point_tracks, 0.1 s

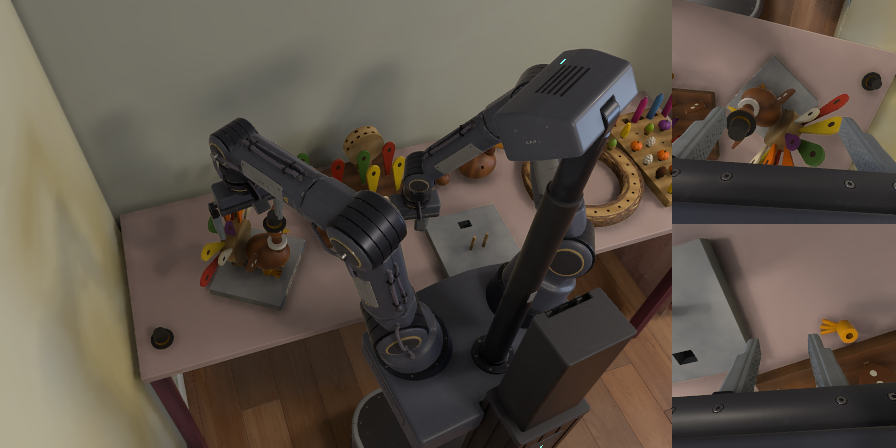R 185 10 1516, 2 55 84, -99 10 -4, 45. L -172 -3 1235, 1 61 79, -91 34 -25, 110. Base. Camera 1318, 0 -61 -79
0: (414.6, 198.7, 1.416)
1: (423.4, 225.6, 1.518)
2: (397.1, 228.3, 1.515)
10: (241.7, 181.8, 1.140)
11: (218.2, 232.6, 1.219)
12: (279.5, 210.7, 1.251)
base: (0.000, 0.000, 0.000)

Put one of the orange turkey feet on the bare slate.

0: (392.9, 204.0, 1.412)
1: (402.3, 226.6, 1.520)
2: (375.9, 228.0, 1.519)
10: (241.6, 182.0, 1.140)
11: (218.2, 232.7, 1.219)
12: (279.4, 210.8, 1.251)
